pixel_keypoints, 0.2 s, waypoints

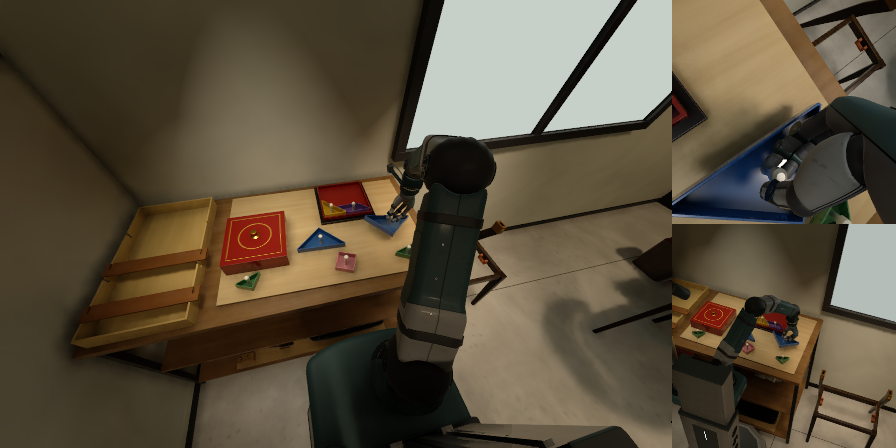R 211 -26 863, -55 71 44, 73 16 66, 11, tips 15 35 124, 24 60 126, 6 61 125. Base. Camera 731, 0 -66 -75

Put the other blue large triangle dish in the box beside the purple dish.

R577443475552478483556479474t500502499i500498499m500499500 B500500500
